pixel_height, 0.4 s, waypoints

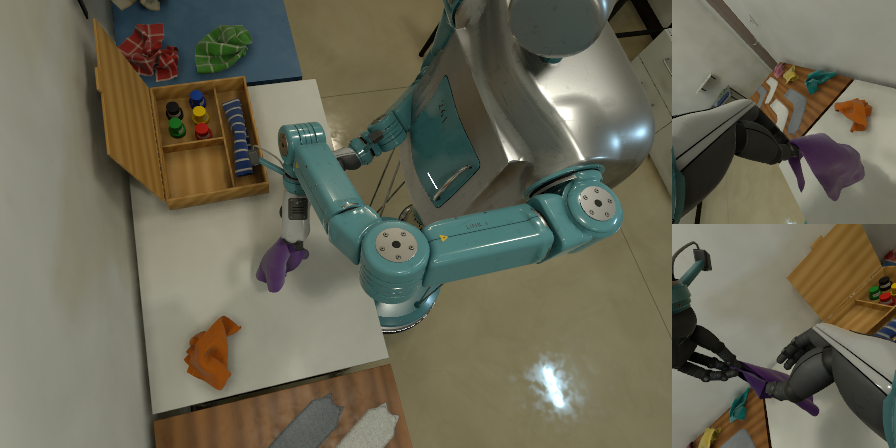R 70 941 421, -27 19 -94, -91 27 32, 33, tips 15 23 125, 21 71 126, 4 71 126. L 22 912 324, 0 100 0, -6 0 100, 0, tips 19 -41 125, 17 -51 126, 4 -43 123. Base. Camera 1275, 11 92 36, 99 -12 0

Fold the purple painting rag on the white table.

R314200334500500500501t500500500i500500500m500500500 L290237364500500500501t499478491i503516493m501503499 B500500500
